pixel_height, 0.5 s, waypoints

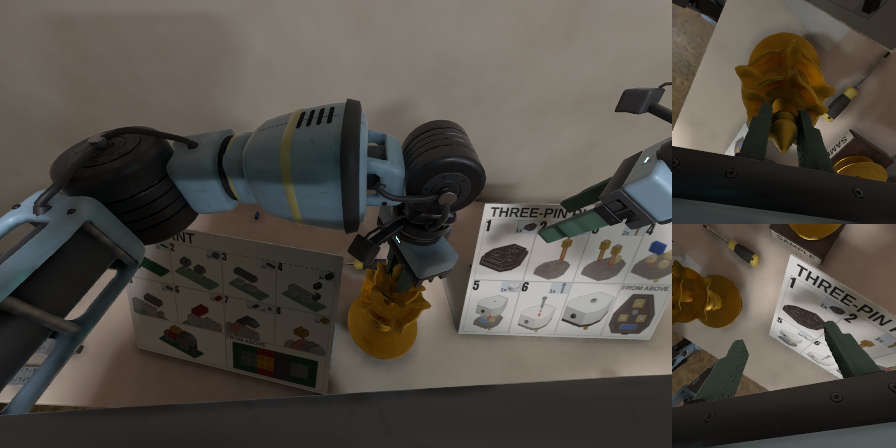R 329 271 250, -25 93 28, 75 0 66, 78. L 100 360 207, -1 100 -1, -33 0 94, 25. Base. Head -3 49. Camera 598, 0 75 66, 100 0 0

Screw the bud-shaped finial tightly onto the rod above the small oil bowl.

R562217326 L397275238500521500475 B500500500 E499500
